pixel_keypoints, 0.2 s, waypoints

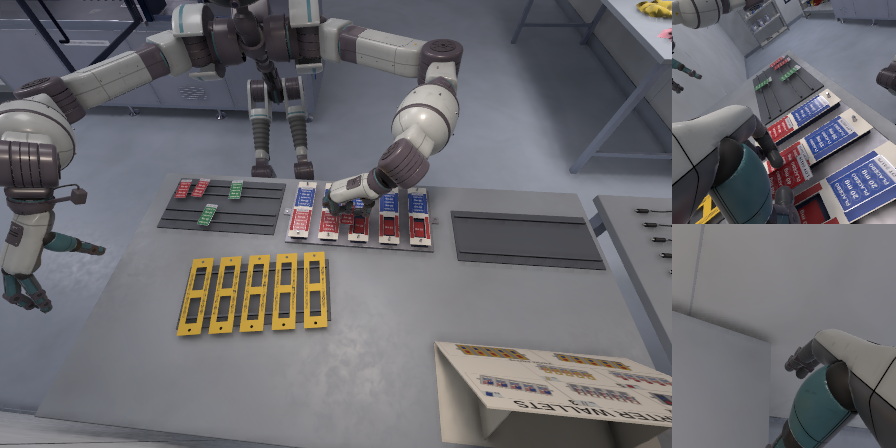R -577 113 673, 3 56 83, -44 75 -50, 119, tips 21 -14 152, 30 130 154, 6 130 155. L 32 -26 860, 1 57 82, 100 7 -6, 15, tips 24 -33 133, 26 -82 135, 9 -55 81. Base. Camera 761, -3 -57 -82

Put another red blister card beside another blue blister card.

R189535500t500500500i500500500m500500500 L524451518526493517516492516t501499499i500503499m500500500 B500500500
